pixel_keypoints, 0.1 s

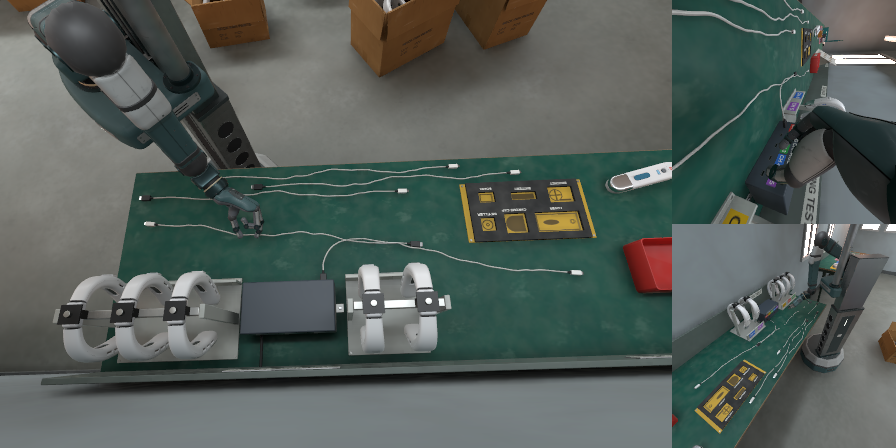R -240 27 945, 2 91 42, 100 0 -4, 17, tips 15 25 124, 15 69 125, 7 43 74. Base. Camera 989, -3 -33 -94

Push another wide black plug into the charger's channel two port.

R407451500408513500418513500t500500500i500500500m500500499 B464502446
